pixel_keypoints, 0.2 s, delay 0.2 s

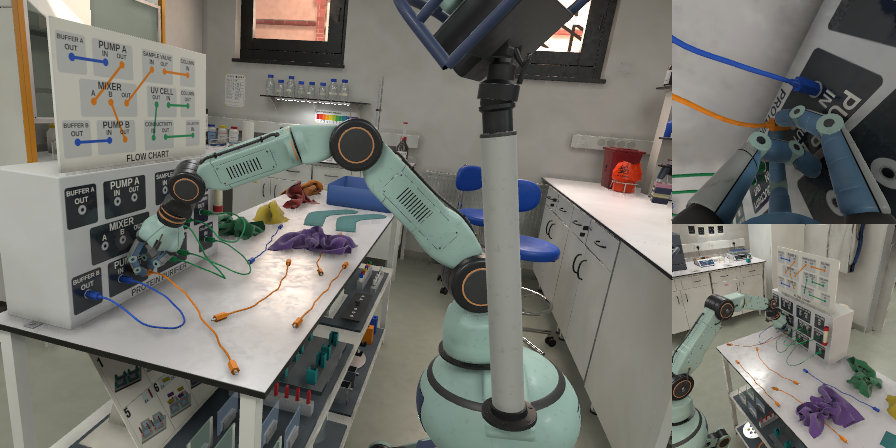R -435 102 996, -54 75 38, -77 -62 14, 21, tips 0 29 102, 11 -8 139, -12 -5 140. Base. Camera 455, 8 -96 -25

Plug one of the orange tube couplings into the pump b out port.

R327506501310570502303558500t500500500i481502490m519500490
